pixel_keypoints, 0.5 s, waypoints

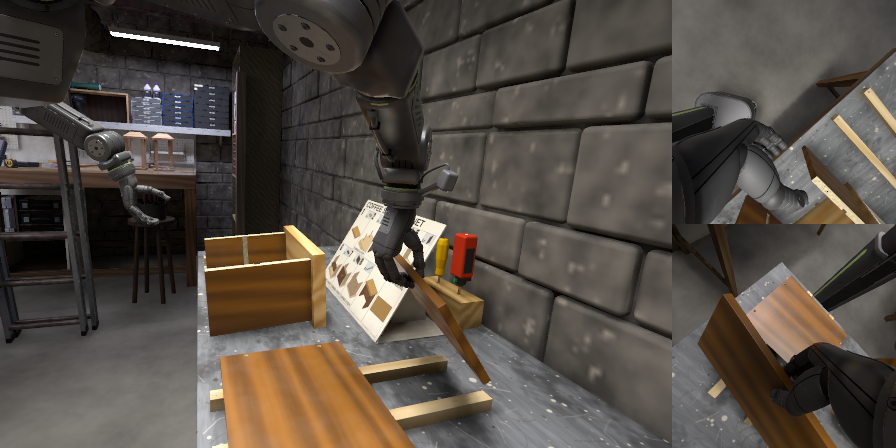R 126 83 594, 52 77 37, -77 61 -17, 6, tips 15 34 103, 18 53 104, 3 50 106, -10 49 102, -23 71 92. L -478 -40 1012, 83 40 38, 45 -89 -3, 56, tips 13 -5 104, 17 -73 106, 3 -74 105, -11 -74 102, -23 -75 92. Base. Camera 406, 5 -98 -19

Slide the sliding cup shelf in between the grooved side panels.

R533469473556544526551557519t497525485i499489496m501489494r500497499l500501500 L278448500t500500500i500500500r500500500l500500500 B500500500
